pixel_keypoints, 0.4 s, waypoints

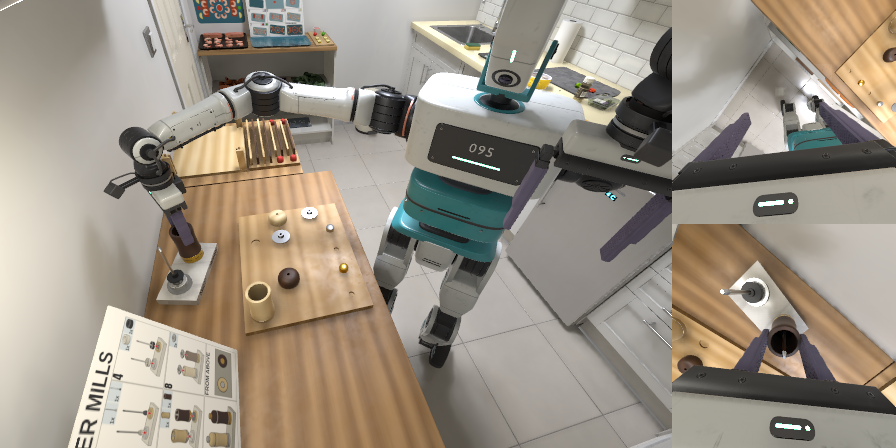R -401 23 805, -4 70 71, -68 -54 49, 55. L 342 17 476, -4 70 71, -90 -34 28, 128. Base. Camera 719, 4 -70 -71

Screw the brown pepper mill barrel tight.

R330460501355528493339497507 L771418499 B500500500
